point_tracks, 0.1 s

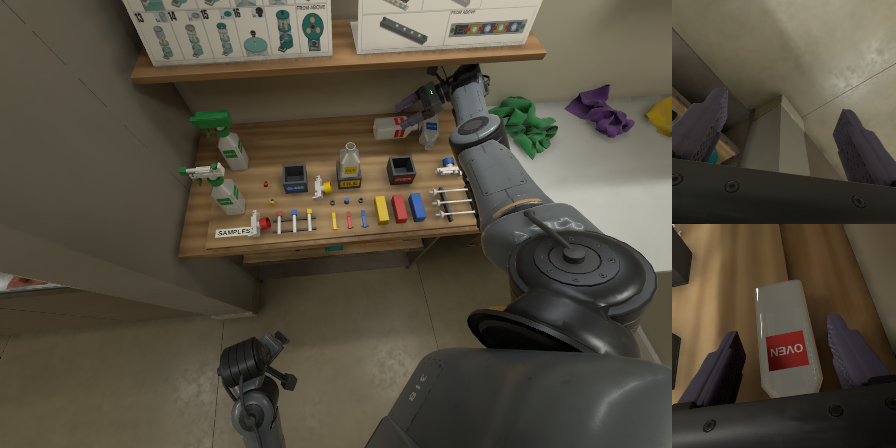R 223 -366 835, -81 31 50, -9 -90 43, 73. L -173 348 652, 0 43 90, -64 69 -33, 94. Base. Head -50 65. Camera 1536, 0 -43 -90
0: (436.8, 94.6, 0.775)
1: (403.7, 124.9, 0.815)
2: (398.2, 105.4, 0.855)
10: (256.6, 357.6, 0.543)
11: (253.4, 374.0, 0.633)
12: (284.9, 336.5, 0.671)
base: (0.000, 0.000, 0.000)
head: (-0.872, 1.126)

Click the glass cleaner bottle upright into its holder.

0: (428.6, 96.0, 0.779)
1: (398.7, 129.4, 0.830)
2: (393.0, 110.0, 0.870)
10: (256.2, 357.7, 0.543)
11: (253.1, 374.1, 0.633)
12: (284.6, 336.7, 0.670)
